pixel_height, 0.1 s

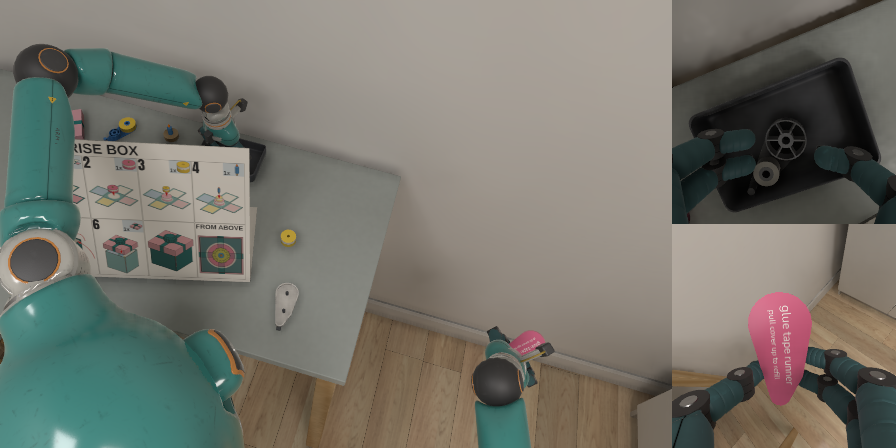R 404 976 338, 45 77 45, 49 21 -85, 27, tips 0 -23 145, 12 24 146, -12 18 146. L -174 1043 839, 6 98 17, 77 6 -63, 46, tips 0 33 129, 12 -31 131, -12 -30 131. Base. Camera 1077, 6 85 53, 100 -8 0

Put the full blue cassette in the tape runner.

R511354102500500500485t500532485i500470486m500474487 L224142069500501501501t500499500i500499500m500500500 B500500500
